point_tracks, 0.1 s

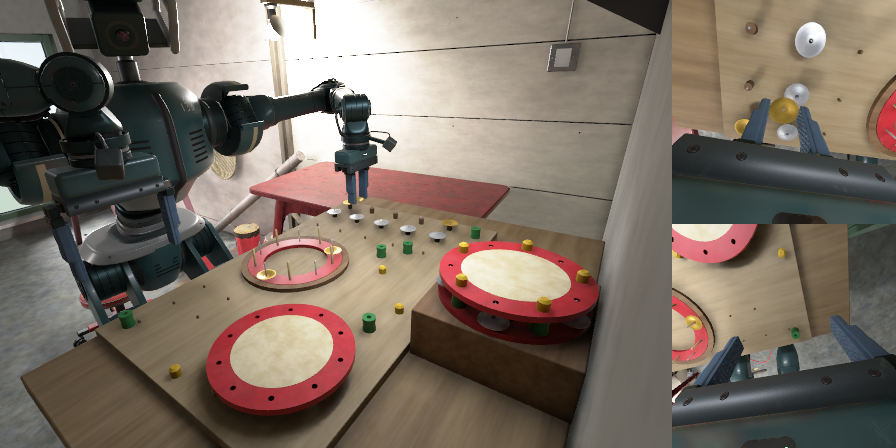R -273 36 487, 5 92 40, -64 33 -69, 110. L 54 -69 910, 6 92 39, -64 34 -69, 35. Base. Camera 376, -5 -92 -40
0: (102.0, 161.5, 0.439)
1: (175.4, 233.1, 0.531)
2: (73.7, 271.3, 0.442)
10: (355.1, 146.8, 0.863)
11: (350.1, 198.4, 0.891)
12: (363.3, 192.1, 0.929)
base: (0.000, 0.000, 0.000)

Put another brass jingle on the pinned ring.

0: (101.9, 161.5, 0.439)
1: (175.4, 233.2, 0.531)
2: (73.7, 271.3, 0.442)
10: (341.1, 148.7, 0.832)
11: (337.3, 201.5, 0.863)
12: (349.3, 196.1, 0.894)
